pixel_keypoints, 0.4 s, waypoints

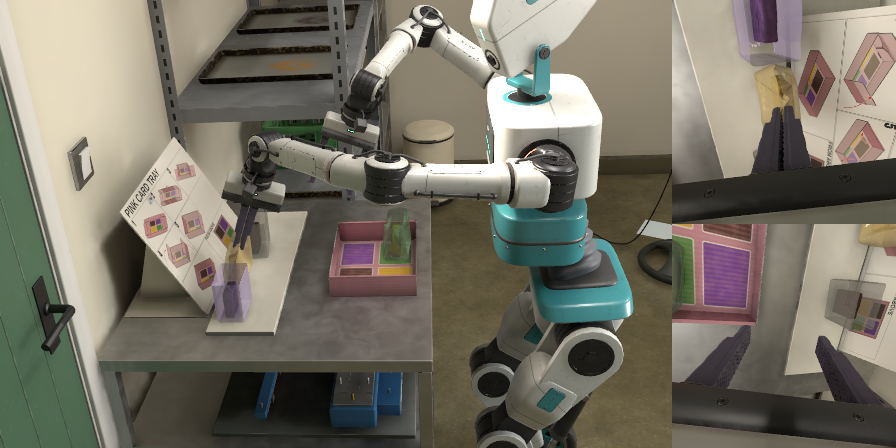R -9 -100 1994, -30 83 46, -95 -30 -8, 84. L -217 41 1854, -28 78 55, -96 -24 -14, 2. Base. Camera 1003, -7 -88 -46

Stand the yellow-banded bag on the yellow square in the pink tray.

R510372500 L444440487428504489440508488 B500500500
